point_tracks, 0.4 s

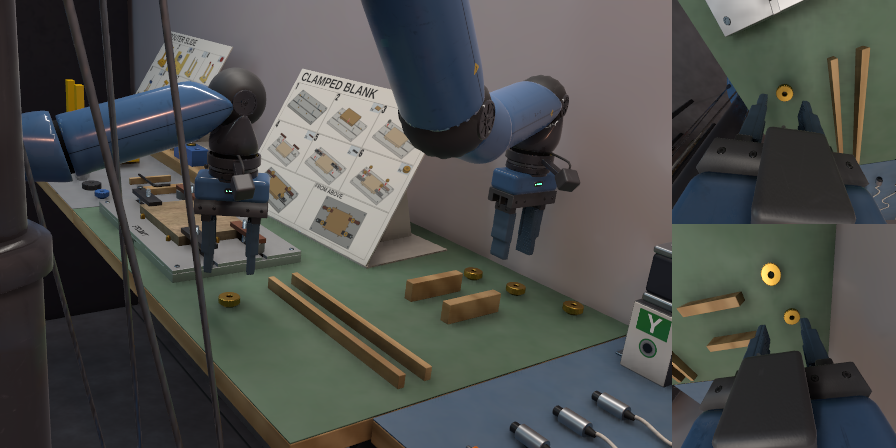R 271 36 1090, -9 94 31, 83 -10 55, 46. L -145 52 970, -9 95 31, 99 6 10, 46. Base. Camera 429, 8 -95 -31
0: (525.9, 170.3, 1.053)
1: (496.8, 248.8, 1.072)
2: (526.4, 243.7, 1.109)
10: (232.4, 176.0, 0.933)
11: (253.1, 262.4, 0.974)
12: (204.5, 259.9, 0.967)
base: (0.000, 0.000, 0.000)

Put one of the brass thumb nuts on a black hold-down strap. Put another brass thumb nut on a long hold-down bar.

0: (533.0, 182.1, 1.058)
1: (504.4, 260.1, 1.078)
2: (533.7, 254.4, 1.114)
10: (232.2, 178.5, 0.933)
11: (253.2, 264.9, 0.973)
12: (204.6, 262.5, 0.967)
